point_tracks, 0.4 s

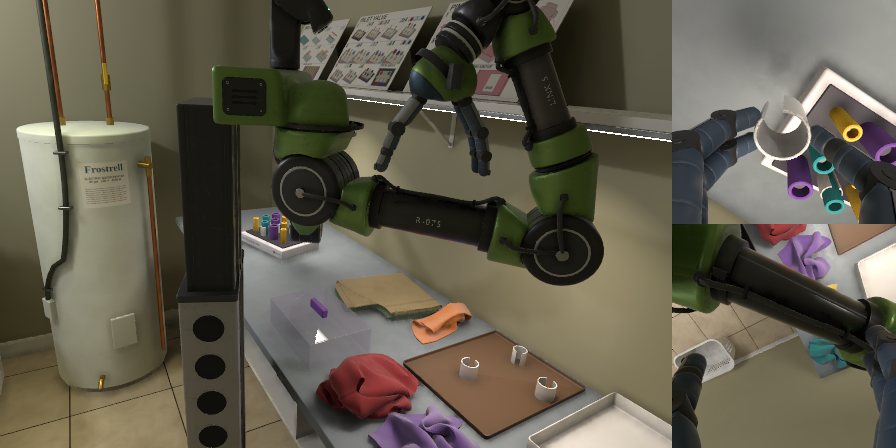R 138 -87 630, -6 95 32, 99 1 15, 126, tips 0 -75 146, 12 74 147, -12 74 147. L -144 -15 1807, -5 95 31, -95 -14 27, 37, tips 0 27 145, 12 -27 146, -12 -27 146. Base. Camera 1590, 5 -95 -32
0: (443.0, 72.9, 0.592)
1: (381.9, 160.2, 0.619)
2: (479.8, 163.1, 0.641)
3: (0.000, -0.075, 0.146)
4: (0.012, 0.074, 0.147)
5: (-0.012, 0.074, 0.147)
10: (300.4, 190.9, 1.770)
11: (293.2, 218.5, 1.815)
12: (306.2, 220.4, 1.799)
13: (0.000, 0.027, 0.145)
14: (0.012, -0.027, 0.146)
15: (-0.012, -0.027, 0.146)
base: (0.000, 0.000, 0.000)

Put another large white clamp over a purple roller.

0: (442.9, 72.8, 0.592)
1: (381.9, 160.1, 0.619)
2: (479.7, 163.1, 0.642)
10: (279.3, 186.4, 1.831)
11: (273.9, 213.7, 1.871)
12: (283.8, 214.5, 1.867)
13: (0.000, 0.017, 0.142)
14: (0.012, -0.018, 0.145)
15: (-0.012, -0.019, 0.144)
